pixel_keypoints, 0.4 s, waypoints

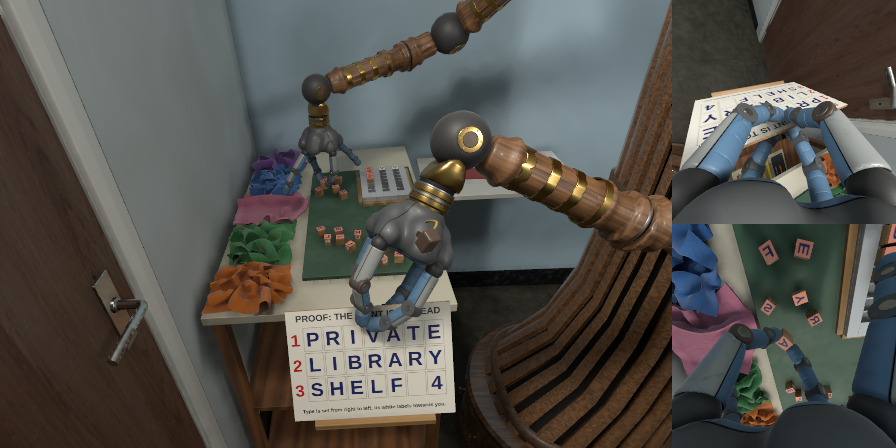R -38 -141 1320, 6 82 57, 60 43 -67, 19, tips 0 -19 179, 137 0 164, 0 20 179, -139 0 163. L 49 137 612, -44 89 11, -66 -24 -71, 4, tips 0 12 176, 11 0 175, 0 -12 176, -11 -1 176. Base. Camera 1484, -8 -83 -55

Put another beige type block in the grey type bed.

R503371500504420501504425506t500502499i500500500m500496498r501500501 L569528500528636502536638497t494478484i466482470m517538465r533514474 B500500500
